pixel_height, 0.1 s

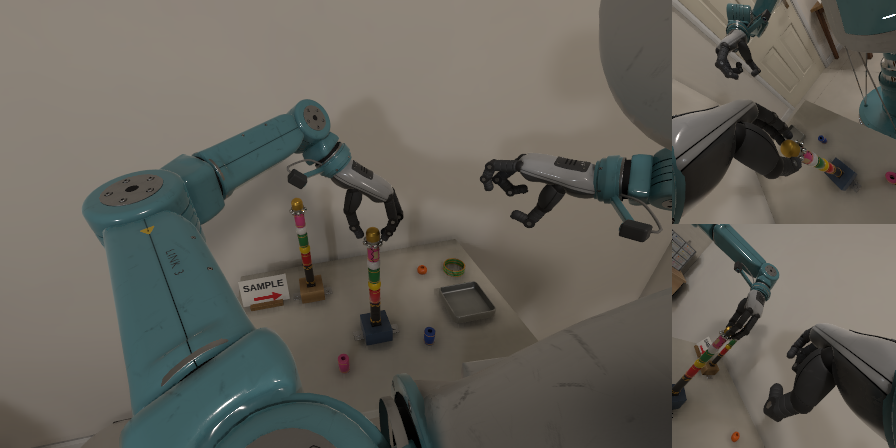R 246 303 489, -47 79 40, -61 -61 51, 30, tips 16 16 107, 16 78 108, 6 43 74. L 36 353 505, 0 100 0, -99 0 10, 30, tips 15 -24 124, 24 -69 125, 7 -69 125. Base. Camera 635, -5 55 84, 100 9 0

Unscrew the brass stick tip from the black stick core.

R497203332500500500501t500500500i500500500m500500500 L372231282500557500499t500500500i501500500m500500500
